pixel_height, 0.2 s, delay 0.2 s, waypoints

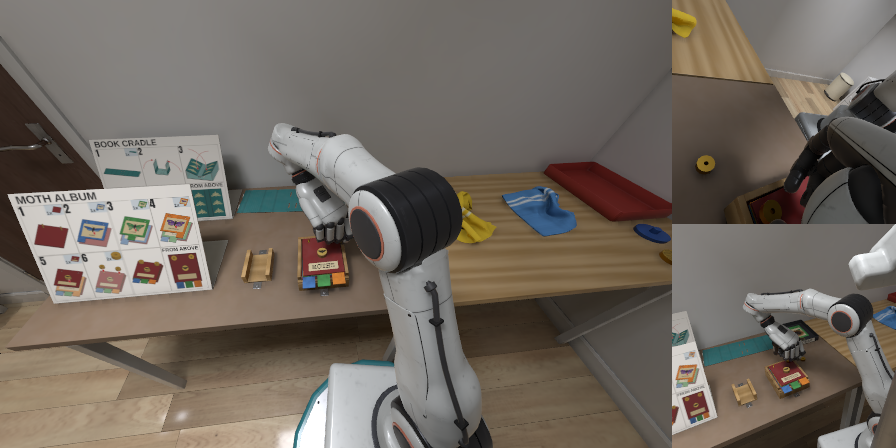R -12 513 466, 0 100 1, 70 1 -71, 19, tips 24 38 155, 24 95 157, 9 62 106, -14 57 94, -30 56 85. Base. Camera 594, 0 70 71, 100 0 0

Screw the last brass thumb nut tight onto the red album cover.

R331236081501424499499t500500501i500500500m500500500r500500500l500500500 B501500500
